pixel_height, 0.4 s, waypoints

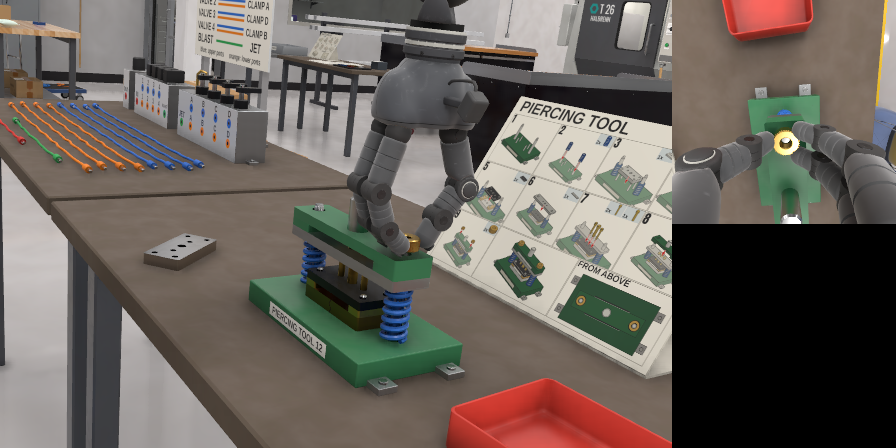R 97 208 755, -1 100 0, -91 -1 -41, 17, tips 0 -21 176, 15 18 178, -15 19 177. Base. Camera 360, 3 27 96, 99 -10 0

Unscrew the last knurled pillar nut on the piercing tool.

R406229151501406500485t500508497i500493498m500495498 B500500500
